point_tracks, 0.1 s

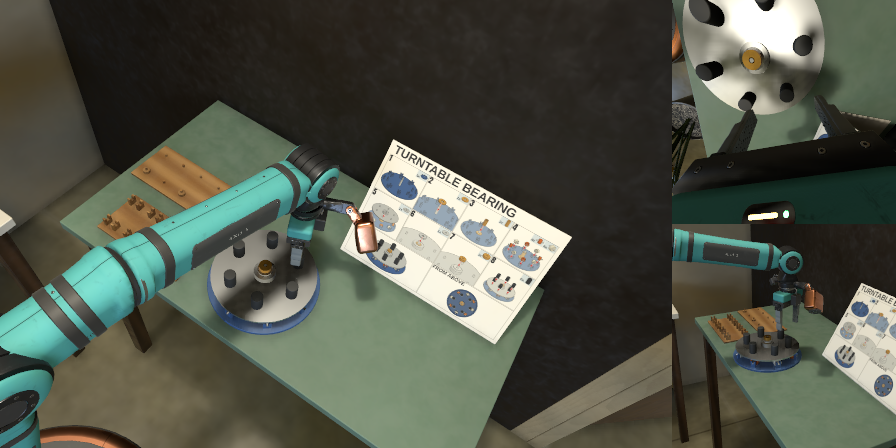R -77 39 1085, -14 58 81, 14 -79 59, 81. Camera 1847, 14 -58 -81
0: (303.8, 207.6, 0.988)
1: (294.4, 261.6, 1.055)
2: (303.1, 222.7, 1.115)

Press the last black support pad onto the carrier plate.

0: (297.6, 198.7, 0.936)
1: (286.6, 262.3, 0.993)
2: (298.8, 210.3, 1.071)
